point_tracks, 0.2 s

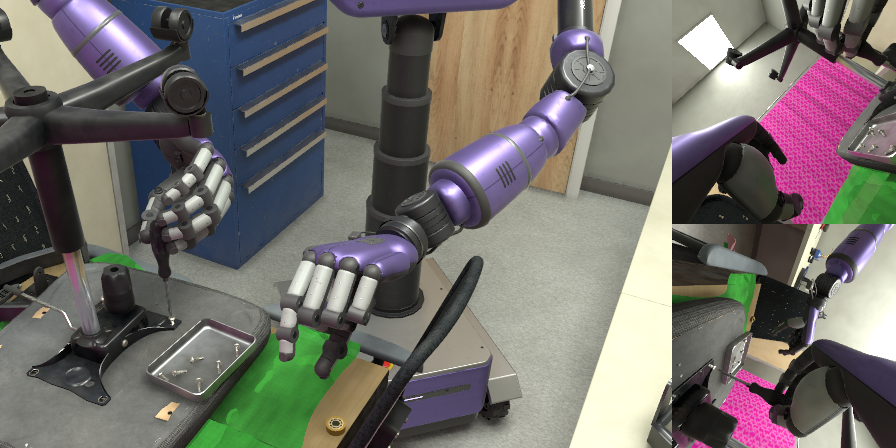R -299 18 1272, -37 67 -64, 92 18 -34, 25, tips 28 56 218, 37 108 220, 7 108 219, -21 102 213, -48 106 191. L -43 200 1134, -34 91 -24, 52 40 76, 45, tips 27 -33 218, 27 -131 220, 11 -76 130, -17 -70 116, -37 -68 104. Camera 1605, 2 -86 -52
0: (195.8, 188.8, 1.349)
1: (150.7, 231.0, 1.279)
2: (173.0, 236.0, 1.264)
3: (0.028, 0.056, 0.218)
4: (0.037, 0.108, 0.220)
5: (0.007, 0.108, 0.219)
6: (-0.021, 0.102, 0.213)
7: (-0.048, 0.106, 0.191)
10: (333.8, 280.8, 1.163)
11: (318.3, 358.6, 1.158)
12: (295.4, 347.5, 1.109)
13: (0.027, -0.033, 0.218)
14: (0.027, -0.131, 0.220)
15: (0.011, -0.076, 0.130)
16: (-0.017, -0.070, 0.116)
17: (-0.037, -0.068, 0.104)

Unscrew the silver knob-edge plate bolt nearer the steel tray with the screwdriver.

0: (205.2, 190.4, 1.343)
1: (156.9, 230.8, 1.279)
2: (170.3, 235.2, 1.265)
3: (0.030, 0.084, 0.209)
4: (0.035, 0.090, 0.214)
5: (0.007, 0.099, 0.215)
10: (333.8, 281.0, 1.163)
11: (318.3, 358.8, 1.158)
12: (295.4, 347.7, 1.109)
14: (0.026, -0.131, 0.220)
15: (0.011, -0.076, 0.129)
16: (-0.018, -0.071, 0.115)
